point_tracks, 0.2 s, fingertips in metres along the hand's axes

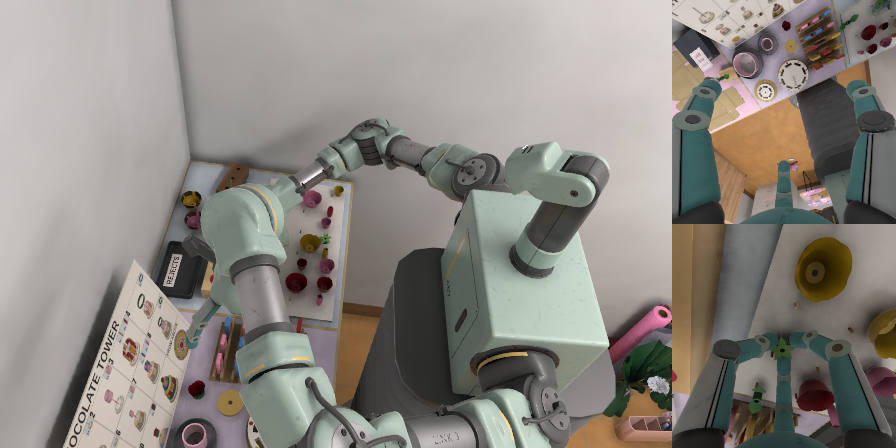R -173 95 1513, -11 61 78, 97 22 -3, 21, tips 0 -17 146, 15 8 146, -19 11 147. L -133 142 857, -11 62 78, 4 -78 62, 142, tips 0 82 147, 71 -41 147, -71 -41 147. Base. Camera 1291, 11 -61 -78
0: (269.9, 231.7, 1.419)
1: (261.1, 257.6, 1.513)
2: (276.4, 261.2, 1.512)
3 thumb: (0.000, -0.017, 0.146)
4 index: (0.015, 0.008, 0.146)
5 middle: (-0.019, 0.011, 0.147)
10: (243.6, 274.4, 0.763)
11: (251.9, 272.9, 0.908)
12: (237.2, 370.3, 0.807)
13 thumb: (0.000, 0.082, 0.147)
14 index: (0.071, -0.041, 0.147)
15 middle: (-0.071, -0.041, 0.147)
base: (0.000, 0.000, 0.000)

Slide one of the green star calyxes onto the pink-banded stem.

0: (269.9, 228.0, 1.408)
1: (263.9, 255.0, 1.502)
2: (273.6, 257.3, 1.501)
3 thumb: (0.000, -0.016, 0.145)
4 index: (0.012, 0.010, 0.145)
5 middle: (-0.014, 0.008, 0.145)
10: (243.6, 274.5, 0.763)
11: (251.8, 273.0, 0.908)
12: (237.2, 370.3, 0.807)
